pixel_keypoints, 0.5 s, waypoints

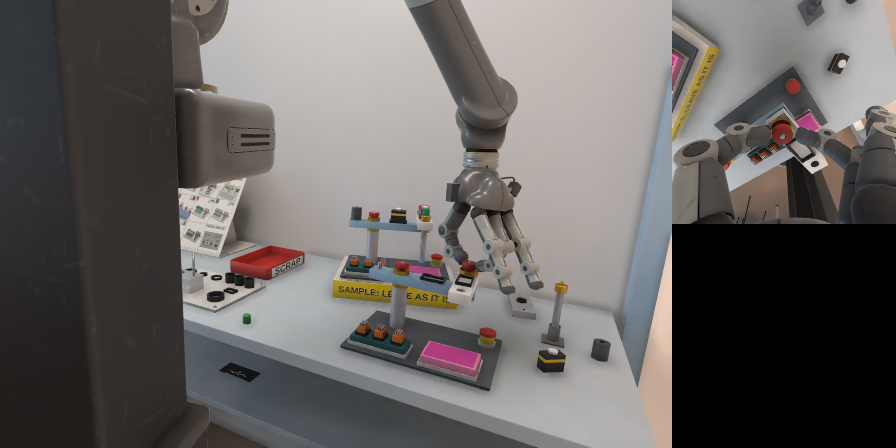R 246 76 758, -2 98 19, 42 18 -89, 29, tips 0 -28 157, 30 111 168, 0 24 160, -30 110 168. Base. Camera 385, 4 -98 -21

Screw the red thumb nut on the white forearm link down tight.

R639463500621560478645562529t500501501i500513490m500500500r500513490 B500500500
